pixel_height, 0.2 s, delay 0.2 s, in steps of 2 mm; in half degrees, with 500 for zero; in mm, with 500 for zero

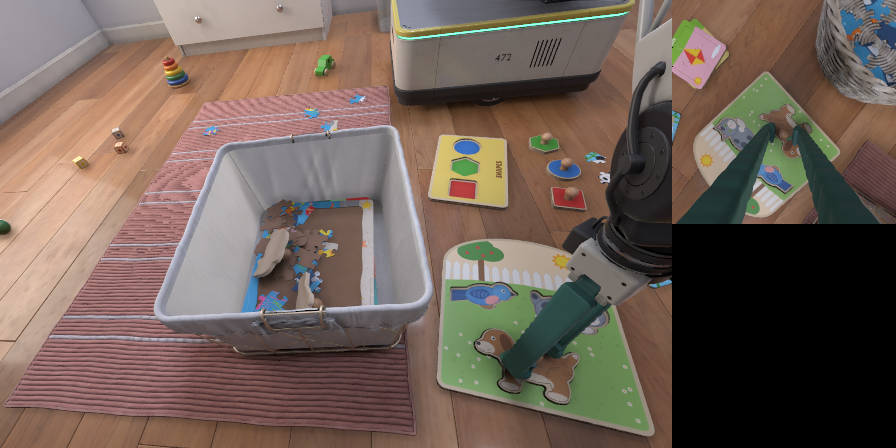R 268 588 177, 3 100 -1, -90 2 -44, 45. Camera 634, -10 75 65, 99 13 0

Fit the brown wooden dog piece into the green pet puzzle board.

R542341041497500501500
